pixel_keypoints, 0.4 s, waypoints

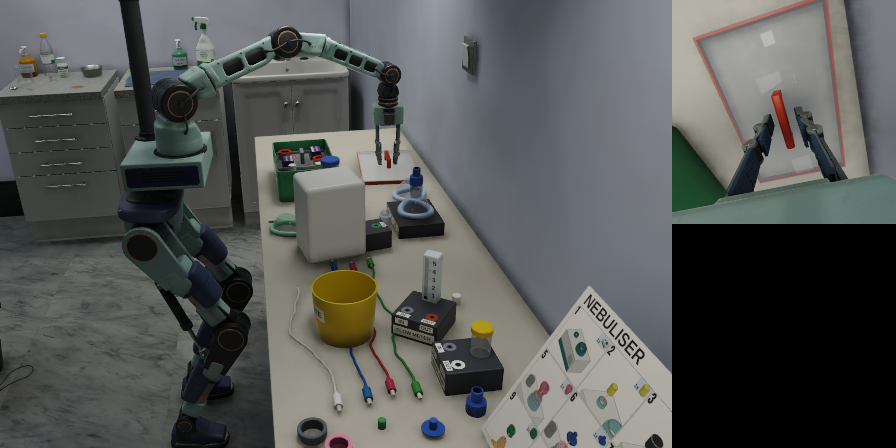R 171 -220 2194, 2 90 44, 100 -4 3, 38. Base. Camera 793, -2 -90 -43

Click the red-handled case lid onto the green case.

R550348500546400500554399500 B500500500
